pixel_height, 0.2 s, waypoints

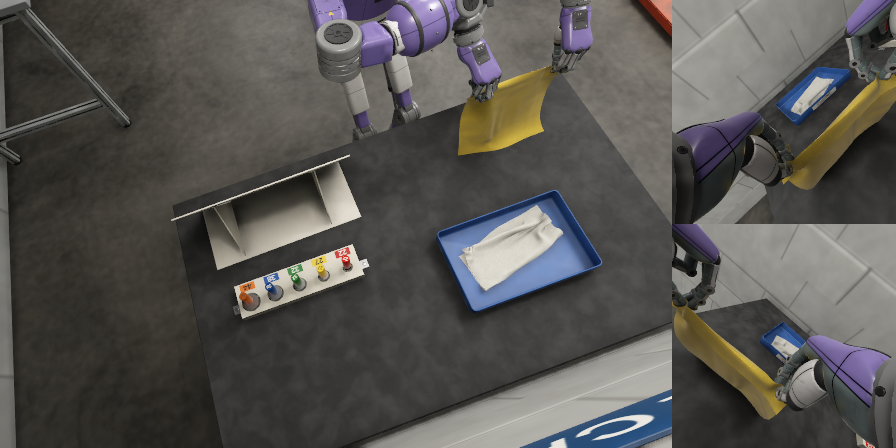R 268 881 696, 2 100 -3, 50 -3 -87, 0, tips 16 42 122, 24 56 125, 6 54 125, -10 43 55. L 464 882 765, 1 100 -3, -13 3 99, 0, tips 16 -42 123, 24 -55 125, 6 -54 125, -10 -43 56. Base. Camera 1092, -9 92 38, 100 10 0

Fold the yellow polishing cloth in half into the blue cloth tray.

R484083258500493500500t501510496i499494498m499493497r500500500 L565055257500505500500t501489496i498507497m500505498r500500500 B500500500
